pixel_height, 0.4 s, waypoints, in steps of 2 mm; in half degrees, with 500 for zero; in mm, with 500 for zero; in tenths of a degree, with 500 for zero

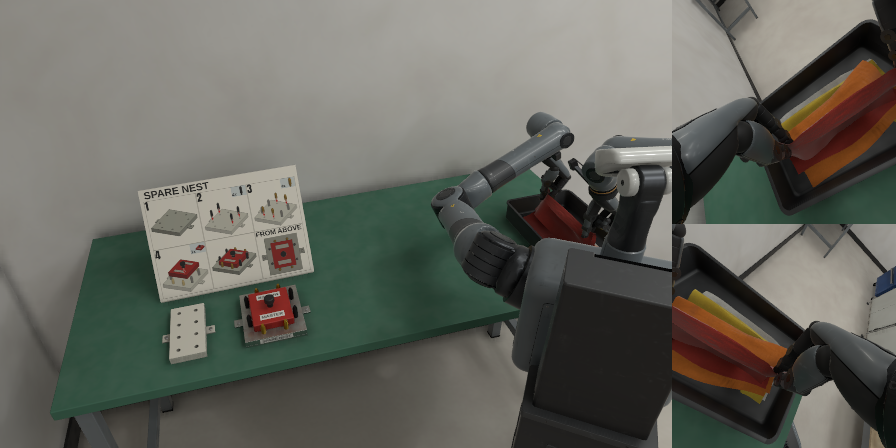R 625 856 1123, -32 95 -5, 92 32 22, 0, tips 15 33 124, 23 46 123, 6 44 66, -13 42 59. L 570 858 1311, -31 94 -10, -92 -33 -23, 0, tips 13 -41 124, 24 -52 125, 6 -45 63, -14 -43 56. Base. Camera 1778, -3 58 82, 100 6 0

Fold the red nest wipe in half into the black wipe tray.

R587230465499500501500t503511497i499495498m500500500r500500500 L542194463500500501500t505486495i499515494m500500500r500500500 B500500500
